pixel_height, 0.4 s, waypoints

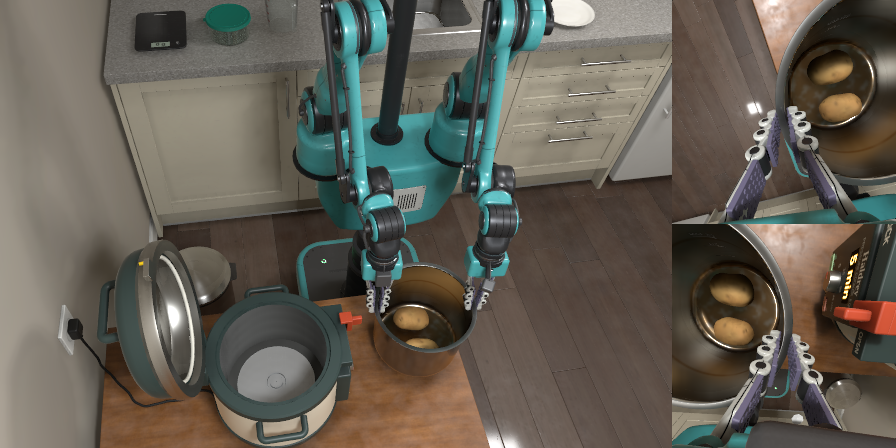R 139 1194 716, 1 99 -12, -100 1 -5, 11. L 363 1194 728, -1 99 -14, -100 -1 -5, 11. Camera 1399, 3 78 62, 100 -4 0

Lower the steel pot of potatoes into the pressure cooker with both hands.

R383258374499507501489 L490260375500507499489
